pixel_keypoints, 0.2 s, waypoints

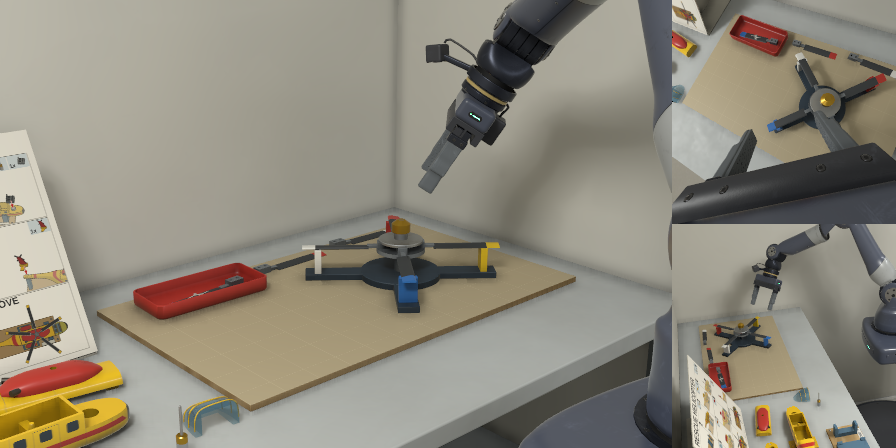R 128 -69 1313, -52 79 34, 13 -32 94, 80. Base. Camera 533, -1 -95 -31

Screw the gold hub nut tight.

R667336473597446480610417480 B500500500
